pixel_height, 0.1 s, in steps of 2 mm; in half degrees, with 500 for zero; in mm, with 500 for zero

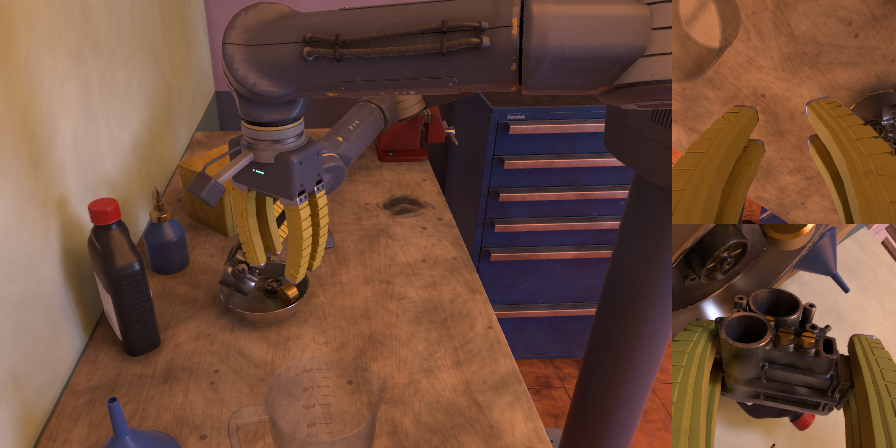R -152 505 759, -48 29 -83, 46 -72 -52, 87. L -66 371 552, 0 100 0, -82 0 57, 35. Camera 1495, -1 50 87, 100 1 0

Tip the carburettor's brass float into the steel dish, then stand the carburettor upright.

R245259495500500500490 L283261562500500500499
